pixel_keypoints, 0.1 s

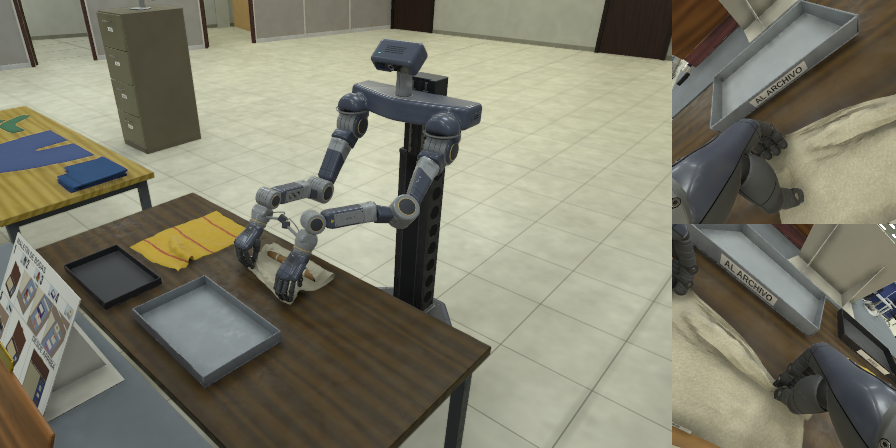R -291 139 1794, 4 89 45, -68 35 -64, 0, tips 15 42 124, 22 51 126, 4 49 125, -13 47 122, -28 49 109. L -144 209 1653, 7 82 57, 68 -46 57, 58, tips 15 -9 125, 21 -84 125, 4 -80 125, -12 -80 122, -28 -83 110. Base. Camera 990, -1 -88 -48

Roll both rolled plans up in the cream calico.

R412514500418558500413561500t507544472i495472485m502489493r500500500l500501500 L445557495461589498440611494t500499500i500489498m500490500r500495499l501497499 B500500500
